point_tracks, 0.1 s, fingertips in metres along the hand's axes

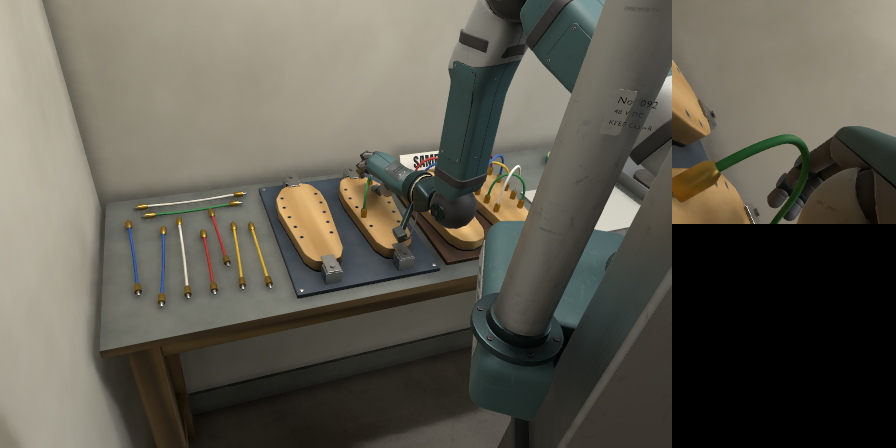R 70 -89 1031, -23 11 97, -58 -81 -4, 22, tips 15 28 124, 21 65 125, 4 66 125. Base. Camera 612, 6 -79 -61
0: (388.9, 166.4, 0.915)
1: (375.1, 187.8, 1.032)
2: (363.1, 171.0, 1.030)
3 thumb: (0.015, 0.028, 0.124)
4 index: (0.021, 0.065, 0.125)
5 middle: (0.004, 0.066, 0.125)
base: (0.000, 0.000, 0.000)

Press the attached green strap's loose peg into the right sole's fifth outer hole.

0: (388.7, 166.6, 0.915)
1: (374.8, 188.1, 1.031)
2: (362.8, 171.3, 1.029)
3 thumb: (0.015, 0.029, 0.125)
4 index: (0.021, 0.065, 0.126)
